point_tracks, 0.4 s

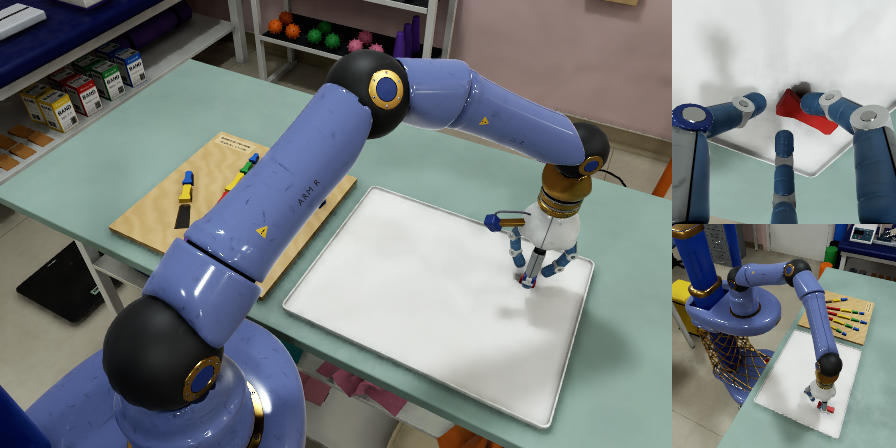R 328 78 908, 0 71 71, 48 -62 62, 34, tips 0 -26 146, 21 12 147, -21 13 146. Base. Camera 741, -1 -71 -71
0: (551.0, 218.3, 0.823)
1: (526.9, 280.6, 0.891)
2: (535.2, 258.7, 0.924)
3: (0.000, -0.026, 0.146)
4: (0.021, 0.012, 0.147)
5: (-0.021, 0.013, 0.146)
base: (0.000, 0.000, 0.000)

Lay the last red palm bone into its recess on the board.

0: (549.4, 221.4, 0.828)
1: (525.7, 282.9, 0.897)
2: (534.1, 261.0, 0.930)
3: (0.000, -0.025, 0.146)
4: (0.021, 0.013, 0.147)
5: (-0.022, 0.013, 0.146)
